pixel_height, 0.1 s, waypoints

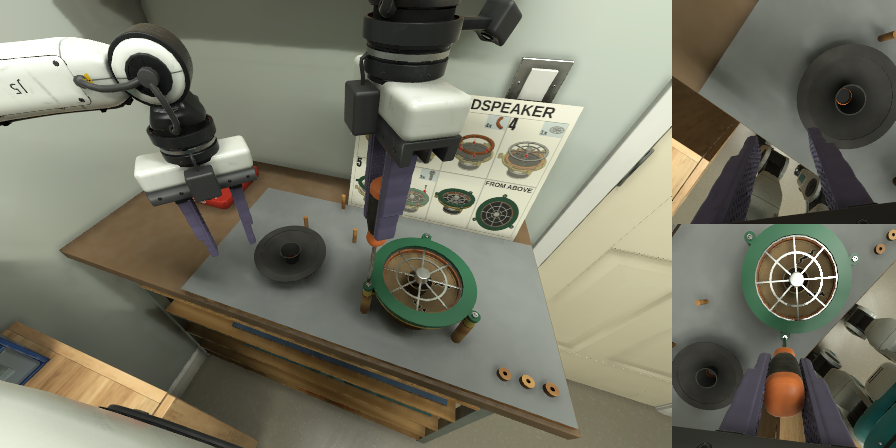R 54 225 235, 0 100 0, 24 0 -97, 29. L -176 327 287, 0 100 0, 90 0 44, 51. Base. Head 15 45. Camera 476, 0 71 71, 100 0 0

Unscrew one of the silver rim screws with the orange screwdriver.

R378220247500501500491 L231240150499499499500 B500500500 E498500
